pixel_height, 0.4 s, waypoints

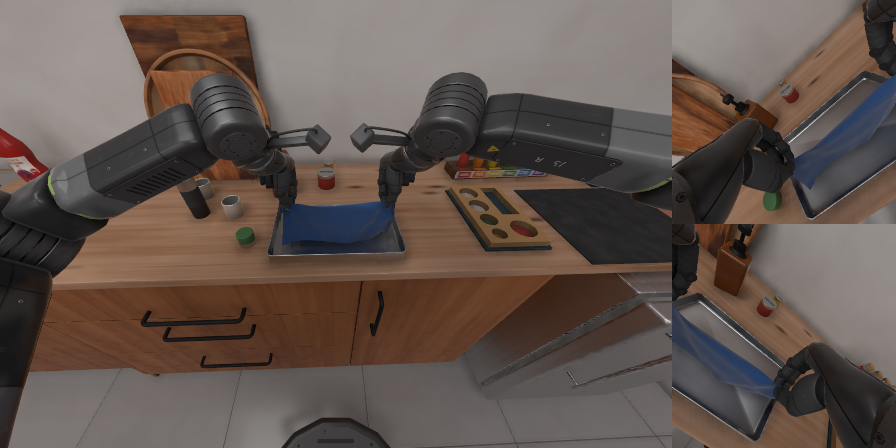R 111 290 381, 1 100 -3, -12 3 99, 0, tips 17 38 123, 22 52 124, 7 48 126, -10 43 56, -22 42 51. L -103 289 373, -1 100 -2, -7 -3 -100, 0, tips 19 -40 122, 23 -53 124, 5 -42 123, -10 -43 56, -22 -42 51. Base. Head 0 36. Camera 412, 0 68 73, 100 0 0

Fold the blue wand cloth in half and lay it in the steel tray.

R390193147500500500500t502525489i498489495m497485491r499500500l501499500 L283195148500500500500t499482492i498510495m499508494r500501500l501500500 B500500500 E501500
